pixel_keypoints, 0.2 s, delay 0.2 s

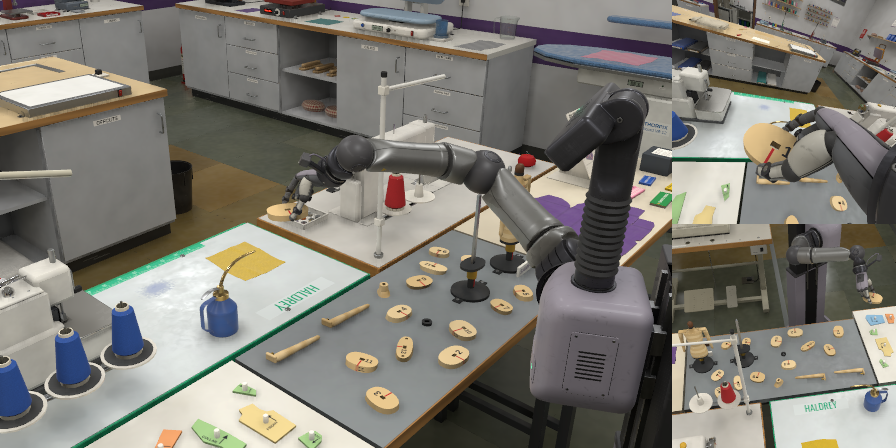R -96 -30 1458, -50 84 21, -34 -41 85, 35, tips 14 6 105, 13 71 106, 5 38 53, -8 36 46. Base. Camera 1795, 0 -90 -43

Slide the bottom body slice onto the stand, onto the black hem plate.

R483401501457481506451471497t501523497i502478497m500500501r500500500 B461410421
